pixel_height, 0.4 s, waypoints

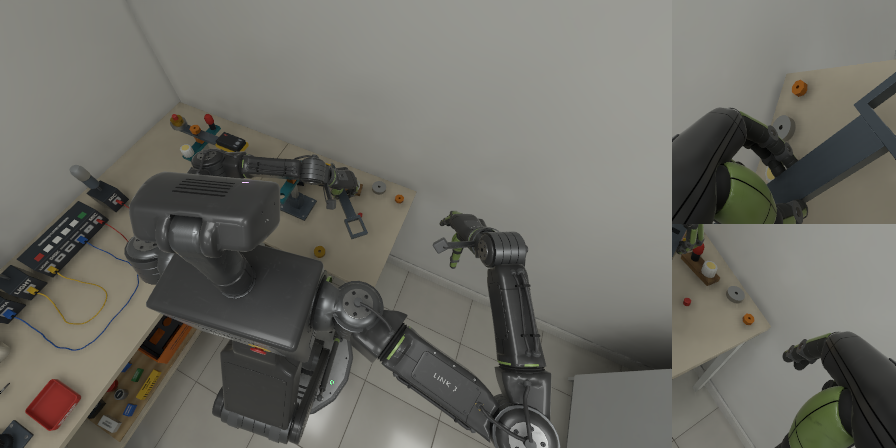R 287 712 332, 0 100 0, 2 0 100, 96, tips 15 -12 123, 23 106 124, 6 106 125, -10 40 66, -21 39 60. L 20 863 584, -7 99 16, -93 -1 -36, 26, tips 15 -23 124, 24 -64 126, 7 -64 125, -10 -42 56, -22 -42 51. Base. Camera 1017, -1 88 48, 100 1 0

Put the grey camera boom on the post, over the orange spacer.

R449242305500500500500t500500500i500500500m500500500r500500500l500500500 L318174229501448501485t506458482i497522491m498519491r500501501l501501501 B500500500
